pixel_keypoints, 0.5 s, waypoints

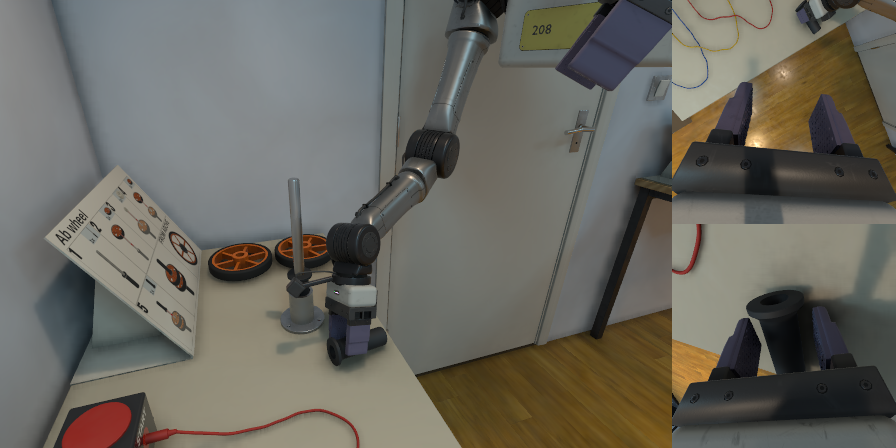R 20 207 632, -6 100 -1, -45 -2 89, 54. L 221 -136 310, -45 75 49, 38 -34 86, 58. Base. Camera 475, -1 -91 -40

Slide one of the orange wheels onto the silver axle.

R518536479523648480503631483 L874088500743266494762262507 B500500500
